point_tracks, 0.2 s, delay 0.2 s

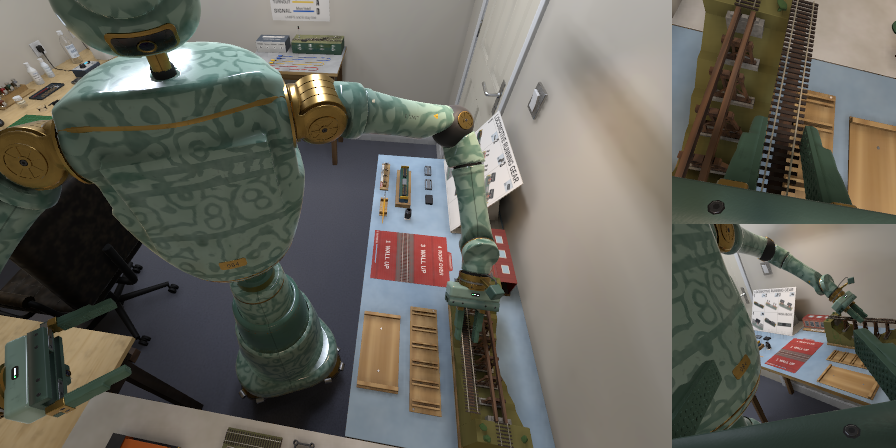R -342 174 479, 84 -38 38, 54 66 -52, 110. L 312 266 747, -10 99 8, -99 -11 13, 28. Base. Camera 1726, -3 -65 -76
0: (14.8, 382.2, 0.433)
1: (104.8, 303.1, 0.512)
2: (119.1, 375.8, 0.445)
10: (472.3, 285.2, 0.737)
11: (455.0, 332.7, 0.750)
12: (476.1, 335.8, 0.744)
base: (0.000, 0.000, 0.000)

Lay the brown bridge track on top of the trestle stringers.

0: (14.9, 382.5, 0.433)
1: (104.8, 303.3, 0.513)
2: (119.2, 376.0, 0.445)
10: (500.4, 290.1, 0.734)
11: (488.8, 338.4, 0.747)
12: (497.7, 339.7, 0.744)
